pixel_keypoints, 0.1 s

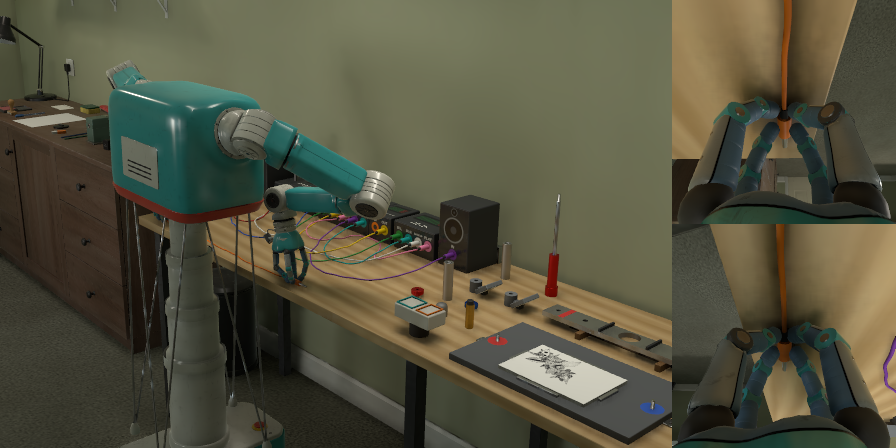R -113 143 2285, 15 98 12, 98 -13 -12, 15, tips 0 -12 123, 13 0 123, 0 16 124, -15 0 124. L -550 -21 2785, -16 87 47, -11 46 -88, 16, tips 0 14 123, 15 0 123, 0 -15 124, -17 0 123. Base. Camera 1611, 0 -95 -31

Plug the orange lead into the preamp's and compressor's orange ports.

R451516501453582500461581501t500507495i489500493m500485492r514500492 L332441501329493502331487499t500501501i496500501m500501500r500500499 B500500500
